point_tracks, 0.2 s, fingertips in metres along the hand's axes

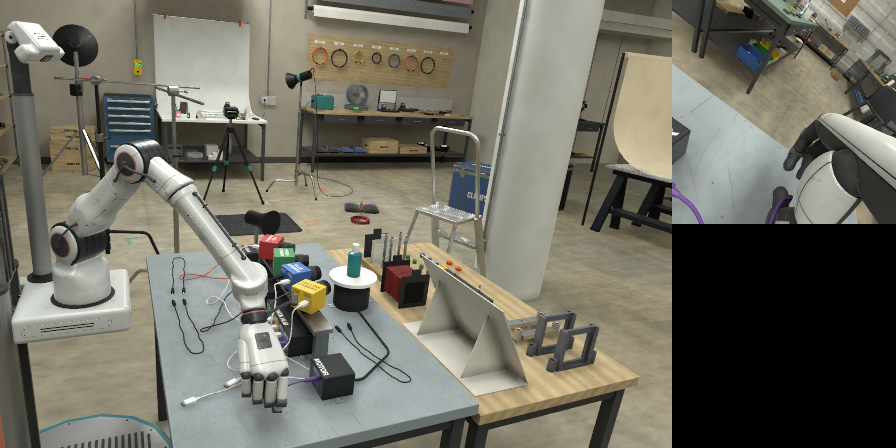R -157 427 1200, -8 95 31, 40 31 -86, 14, tips 24 42 155, 24 92 157, 9 62 105, -14 57 94, -31 55 85. Base. Camera 836, 8 -95 -31
0: (271.1, 358.6, 1.162)
1: (267.2, 397.8, 1.214)
2: (271.3, 406.6, 1.185)
3 thumb: (0.024, 0.042, 0.155)
4 index: (0.024, 0.092, 0.157)
5 middle: (0.009, 0.062, 0.105)
6 ring: (-0.014, 0.057, 0.094)
7 little: (-0.031, 0.055, 0.085)
base: (0.000, 0.000, 0.000)

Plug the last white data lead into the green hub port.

0: (271.3, 356.7, 1.161)
1: (267.2, 395.9, 1.213)
2: (271.4, 404.8, 1.184)
4 index: (0.024, 0.092, 0.156)
7 little: (-0.030, 0.055, 0.085)
